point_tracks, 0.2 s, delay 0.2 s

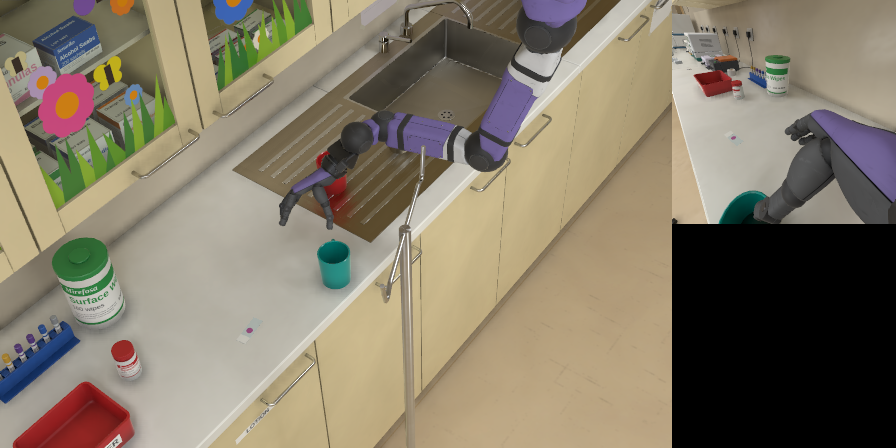R -72 -3 2203, -3 98 18, -98 -6 17, 93, tips 15 -10 122, 21 103 119, 4 105 123, -13 105 119, -28 102 98. Base. Camera 1703, -7 -71 -70
0: (305.6, 171.4, 2.181)
1: (328.1, 223.2, 2.193)
2: (281.4, 220.4, 2.213)
3: (0.015, -0.010, 0.122)
4: (0.021, 0.103, 0.119)
5: (0.004, 0.105, 0.123)
6: (-0.013, 0.105, 0.119)
7: (-0.028, 0.102, 0.098)
base: (0.000, 0.000, 0.000)

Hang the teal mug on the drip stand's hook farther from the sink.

0: (319.0, 171.7, 2.217)
1: (346.2, 220.1, 2.228)
2: (299.1, 223.2, 2.232)
